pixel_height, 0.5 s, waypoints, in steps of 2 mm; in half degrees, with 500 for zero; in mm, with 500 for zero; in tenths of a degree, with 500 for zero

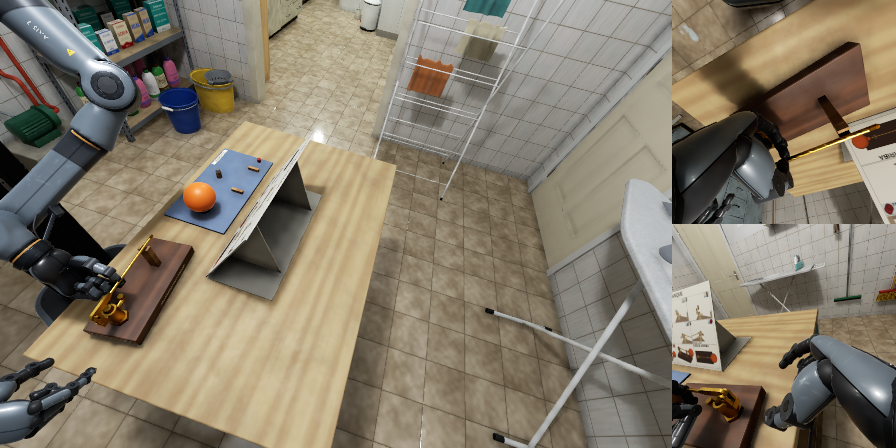R -405 618 99, 14 64 75, 96 9 -25, 40, tips 17 7 124, 27 85 125, 6 44 75, -13 40 67. L -390 616 276, 99 11 -11, 13 -97 20, 0, tips 18 -37 108, 24 -52 110, 6 -45 64, -14 -43 56. Base. Camera 1510, 10 78 62, 99 -13 0

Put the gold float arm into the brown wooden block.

R064372446500500500501t500500500i500500500m500500500r500500500 L122282444498502503501t501496499i499506496m500500500r500500500 B500500500
